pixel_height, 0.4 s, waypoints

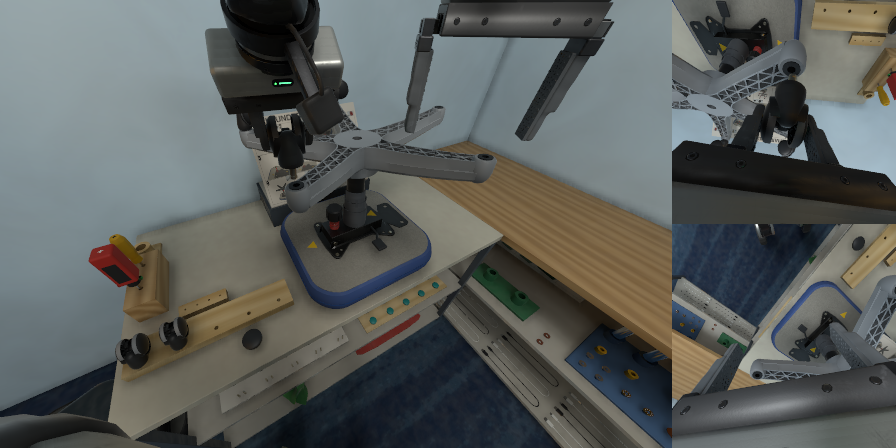R 145 89 253, 0 100 0, -98 0 17, 110. L -67 125 302, -14 85 50, -96 1 -27, 47. Base. Head 10 44. Camera 614, 0 69 72, 100 0 0

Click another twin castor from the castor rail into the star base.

R467122525 L286141480498500497490 B500500500 E500500
